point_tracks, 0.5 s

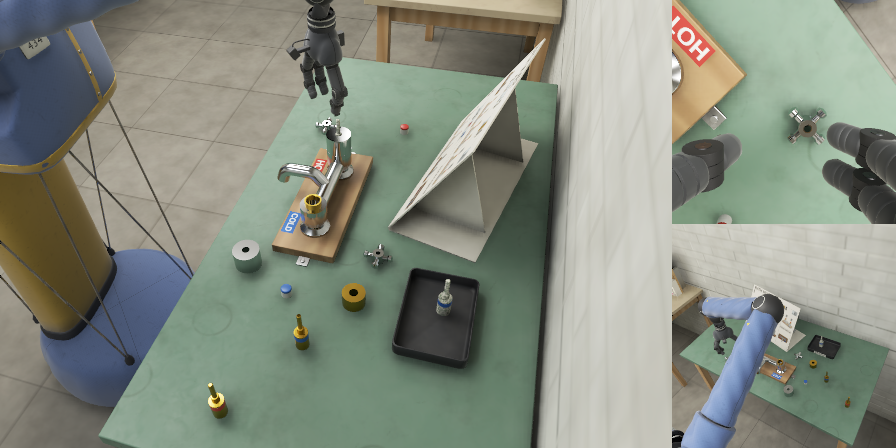R -22 -295 1364, 4 69 72, -47 -62 62, 62, tips 0 -43 177, 15 41 178, -15 41 178. Base. Camera 894, -3 -69 -72
0: (322.6, 50.0, 1.277)
1: (334.0, 105.3, 1.338)
2: (317.6, 87.9, 1.389)
3: (0.000, -0.043, 0.177)
4: (0.015, 0.041, 0.178)
5: (-0.015, 0.041, 0.178)
base: (0.000, 0.000, 0.000)

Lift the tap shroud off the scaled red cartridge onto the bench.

0: (329.3, 39.7, 1.160)
1: (341.2, 101.0, 1.221)
2: (322.8, 82.0, 1.273)
3: (0.000, -0.044, 0.177)
5: (-0.015, 0.042, 0.178)
